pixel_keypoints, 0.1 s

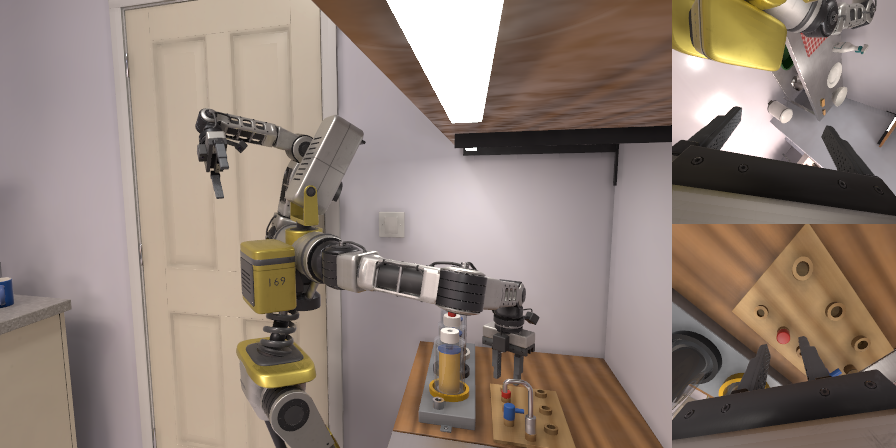R 418 372 1096, 2 99 12, 67 8 -74, 40. L -296 -113 1159, 30 83 -48, 30 -56 -78, 110. Base. Camera 586, -2 -99 -12

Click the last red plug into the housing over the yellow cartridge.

R669660502 L378382500 B500500500
